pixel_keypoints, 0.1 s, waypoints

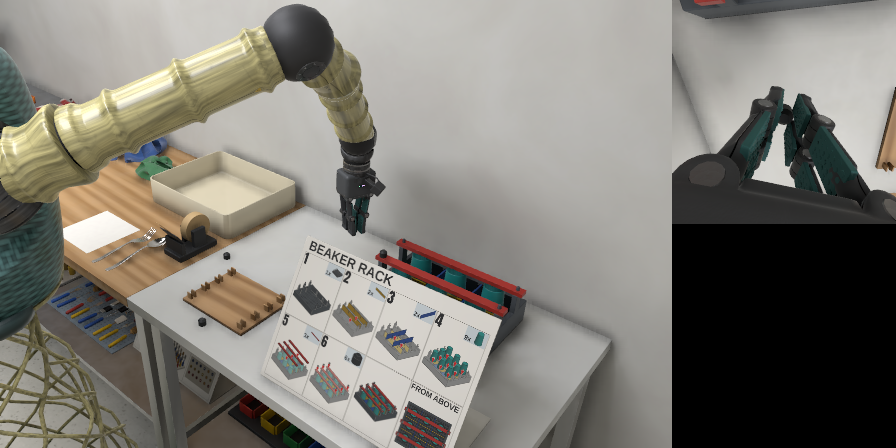R 44 0 1574, -3 86 50, -88 22 -42, 13. Camera 926, 2 -87 -50

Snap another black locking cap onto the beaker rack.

R550433485549497485544502487
